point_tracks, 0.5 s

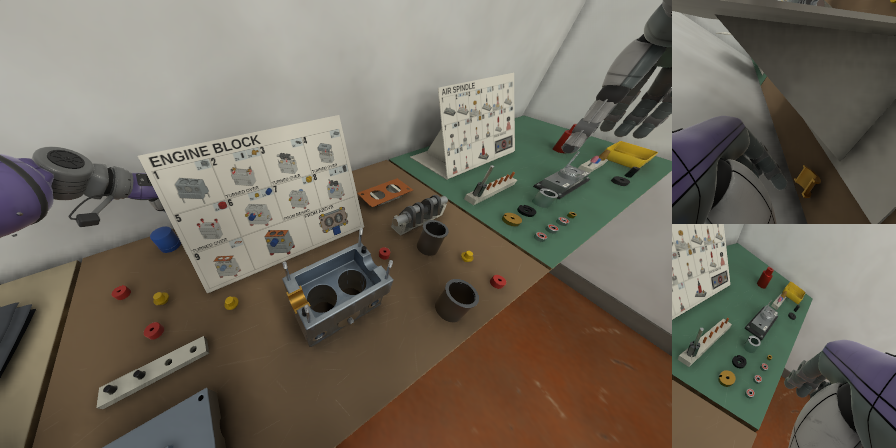R 335 -117 288, 0 71 71, 87 -35 35, 96, tips 15 -12 123, 21 106 124, 4 106 125, -12 107 122. L -379 -41 582, -2 39 92, -89 41 -20, 29, tips 15 -16 124, 15 -77 126, 6 -43 74, -10 -41 66. Base. Head 0 45. Camera 1264, 0 -71 -71
0: (704.6, 0.2, 0.203)
1: (573.4, 142.1, 0.267)
2: (614.9, 123.1, 0.308)
3: (0.015, -0.012, 0.123)
4: (0.021, 0.106, 0.124)
5: (0.004, 0.106, 0.125)
6: (-0.012, 0.107, 0.122)
10: (156.2, 181.4, 0.472)
11: (179.4, 211.2, 0.578)
12: (198.6, 203.7, 0.587)
13: (0.015, -0.016, 0.124)
14: (0.015, -0.077, 0.126)
15: (0.006, -0.043, 0.074)
16: (-0.010, -0.041, 0.066)
base: (0.000, 0.000, 0.000)
head: (0.000, 0.785)

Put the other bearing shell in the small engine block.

0: (704.4, 0.2, 0.203)
1: (573.3, 142.1, 0.267)
2: (614.8, 123.2, 0.308)
6: (-0.013, 0.107, 0.122)
10: (187.6, 184.6, 0.515)
11: (203.9, 211.8, 0.621)
12: (221.4, 204.8, 0.630)
14: (0.015, -0.077, 0.125)
head: (0.000, 0.783)
